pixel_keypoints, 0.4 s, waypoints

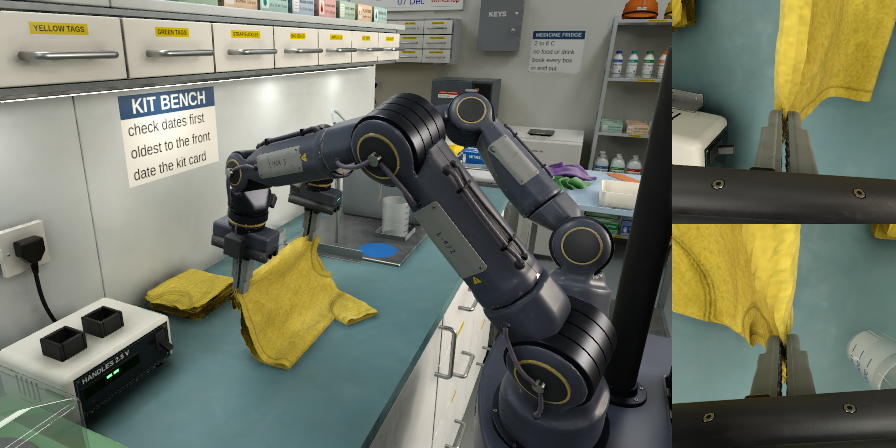R -62 25 1193, -15 91 39, -91 -28 31, 4. L -175 112 938, -16 91 39, 91 29 -30, 3. Base. Camera 567, 1 -94 -33

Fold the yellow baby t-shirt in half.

R481417487473490491467486489 L410469484403559490394553488 B501501499
